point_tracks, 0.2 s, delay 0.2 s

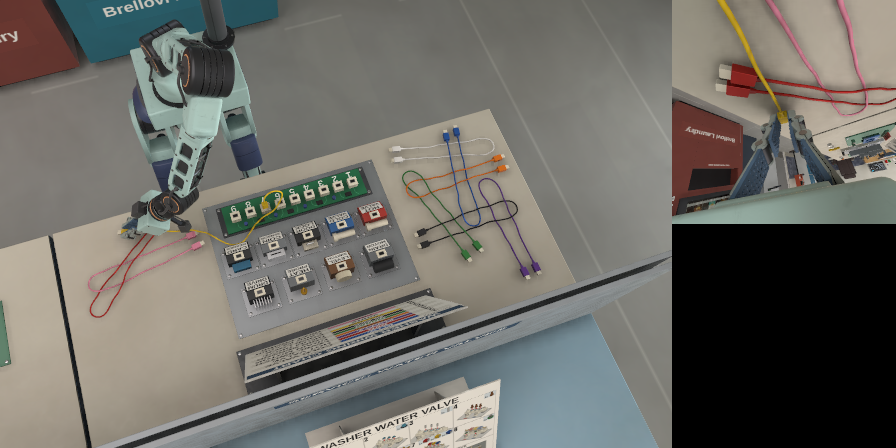R -552 16 1606, -67 29 69, 2 93 -37, 15. Base. Camera 1550, 3 -37 -93
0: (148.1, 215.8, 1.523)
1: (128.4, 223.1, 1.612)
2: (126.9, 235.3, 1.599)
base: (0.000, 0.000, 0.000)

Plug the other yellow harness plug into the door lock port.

0: (144.5, 200.1, 1.439)
1: (125.2, 215.6, 1.525)
2: (125.4, 222.9, 1.518)
